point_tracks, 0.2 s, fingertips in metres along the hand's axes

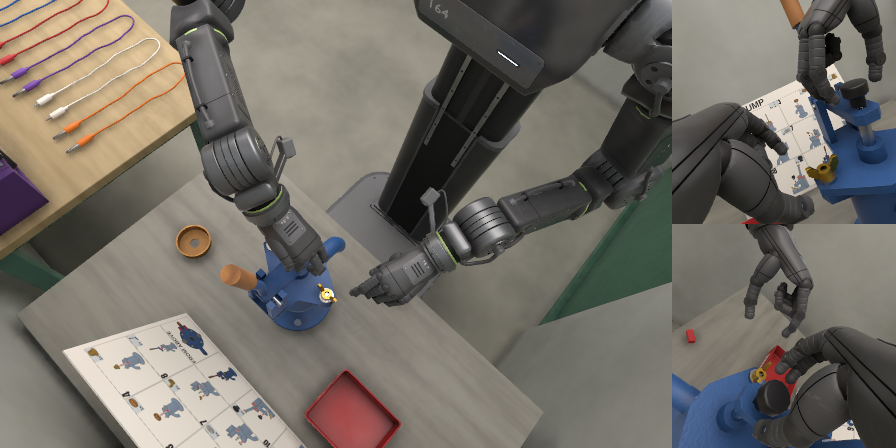R -55 44 692, -9 39 92, 75 64 -19, 44, tips 13 11 105, 20 67 105, 5 67 106, -8 34 54, -18 33 48. L 47 93 715, -59 31 75, 60 -46 66, 29, tips 12 -11 104, 12 -68 105, 5 -37 62, -8 -34 56, -18 -33 50. Base. Camera 962, 9 -38 -92
0: (301.2, 221.3, 0.582)
1: (284.6, 238.1, 0.698)
2: (314.7, 264.8, 0.686)
3 thumb: (0.013, 0.011, 0.105)
4 index: (0.020, 0.067, 0.105)
5 middle: (0.005, 0.067, 0.106)
6 ring: (-0.008, 0.034, 0.054)
7 little: (-0.018, 0.033, 0.048)
10: (418.2, 262.8, 0.625)
11: (372.4, 272.6, 0.731)
12: (355.5, 289.0, 0.699)
13 thumb: (0.012, -0.011, 0.104)
14 index: (0.012, -0.068, 0.105)
15 middle: (0.005, -0.037, 0.062)
16 ring: (-0.008, -0.034, 0.056)
17 little: (-0.018, -0.033, 0.050)
base: (0.000, 0.000, 0.000)

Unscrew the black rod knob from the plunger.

0: (306.4, 226.1, 0.580)
1: (288.8, 242.1, 0.696)
2: (319.1, 268.9, 0.684)
4 index: (0.021, 0.067, 0.105)
5 middle: (0.005, 0.068, 0.106)
6 ring: (-0.008, 0.034, 0.056)
7 little: (-0.018, 0.033, 0.049)
10: (418.1, 262.9, 0.625)
11: (372.3, 272.6, 0.731)
12: (355.4, 289.1, 0.699)
15 middle: (0.005, -0.037, 0.063)
16 ring: (-0.008, -0.034, 0.055)
17 little: (-0.017, -0.033, 0.050)
